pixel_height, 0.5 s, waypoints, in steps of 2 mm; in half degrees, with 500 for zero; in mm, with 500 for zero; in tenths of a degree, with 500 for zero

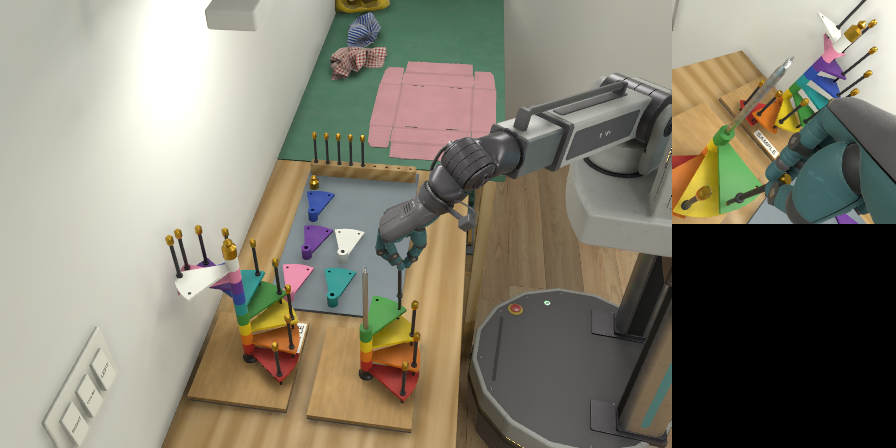R 84 880 870, 2 100 0, -100 2 -7, 1, tips 15 39 122, 23 49 119, 6 60 123, -8 29 64, -17 31 57. Base. Camera 1966, -3 67 74, 100 4 0

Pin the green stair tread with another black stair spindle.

R400263541500500500499t499509497i500499499m500491496r499501499l500500501 B500500500
